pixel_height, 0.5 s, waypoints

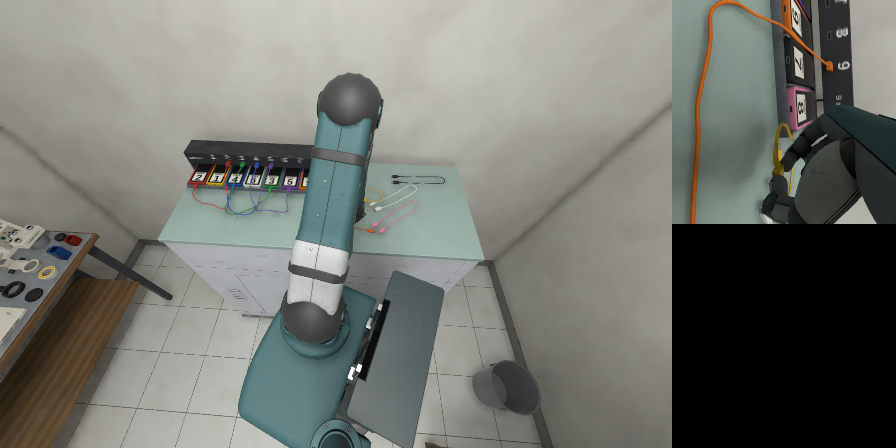R 97 740 588, 53 82 23, -38 -1 92, 2, tips 18 34 107, 19 56 108, 6 45 63. Base. Head -66 55. Camera 784, 0 82 57, 100 0 0

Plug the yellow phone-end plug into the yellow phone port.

R369201075517485465498t499512491i503486491m500500500 B500500500
